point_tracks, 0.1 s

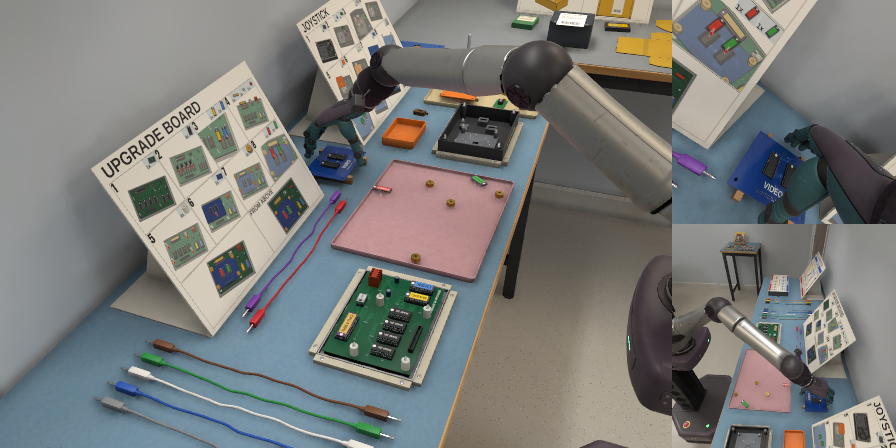R -3 -142 1352, 2 82 57, -92 -20 33, 96, tips 15 -12 123, 21 106 124, 4 106 125, -13 107 121, -27 104 103. Base. Camera 693, -3 -82 -57
0: (331.8, 102.3, 1.284)
1: (359.3, 160.0, 1.333)
2: (308.2, 150.8, 1.371)
3: (0.015, -0.012, 0.123)
4: (0.021, 0.106, 0.124)
5: (0.004, 0.106, 0.125)
6: (-0.013, 0.107, 0.121)
7: (-0.027, 0.104, 0.103)
base: (0.000, 0.000, 0.000)

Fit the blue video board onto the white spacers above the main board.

0: (332.0, 105.4, 1.288)
1: (359.4, 162.8, 1.338)
2: (308.4, 153.6, 1.376)
6: (-0.012, 0.107, 0.122)
7: (-0.027, 0.104, 0.102)
